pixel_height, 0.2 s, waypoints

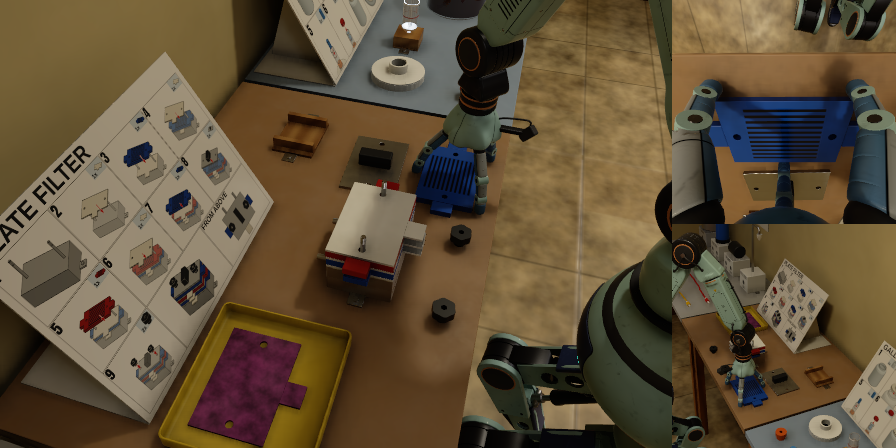R 229 692 789, 0 100 0, -74 1 -67, 142, tips 0 -81 147, 71 40 147, -71 41 147. Camera 707, 0 72 69, 100 0 0

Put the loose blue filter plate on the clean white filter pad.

R461175014500500500500t500504500i496498500m504497500
